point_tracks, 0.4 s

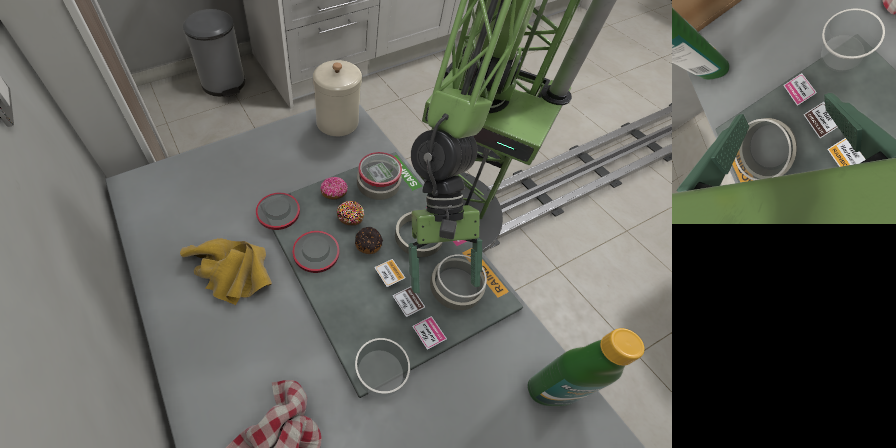R 206 109 800, 8 96 26, -99 10 -5, 104. Camera 834, 0 -57 -82
0: (443.8, 219.7, 0.769)
1: (476.6, 277.7, 0.804)
2: (412.2, 284.5, 0.797)

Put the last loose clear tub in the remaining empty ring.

0: (404.9, 252.6, 0.740)
1: (440.7, 311.5, 0.774)
2: (373.4, 318.7, 0.767)
